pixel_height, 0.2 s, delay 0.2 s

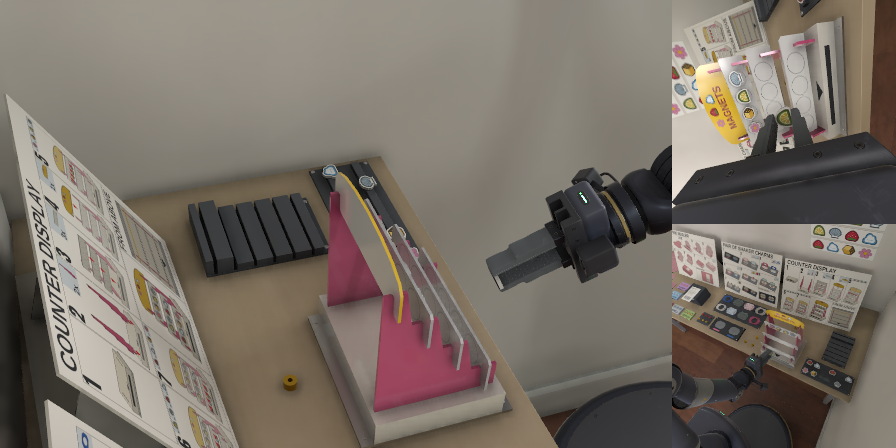R 200 664 708, -88 43 -21, 39 90 19, 22. Base. Camera 788, 2 65 76, 100 -3 0

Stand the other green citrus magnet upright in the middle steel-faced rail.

R489306120483494531496
